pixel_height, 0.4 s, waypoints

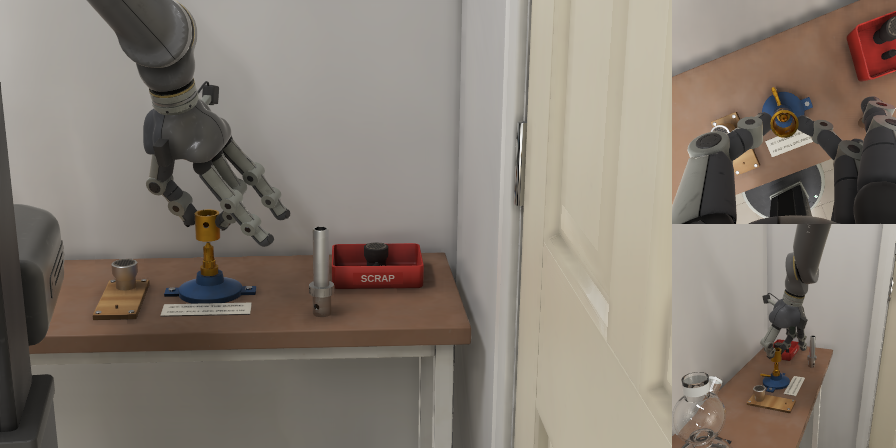R -186 452 1461, 13 94 31, 92 0 -39, 27, tips 0 -26 175, 30 100 174, 0 24 177, -30 103 173. Camera 570, 0 31 95, 100 1 0

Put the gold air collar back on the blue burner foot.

R205232090500500499485t500518493i500500500m500473489r500505497
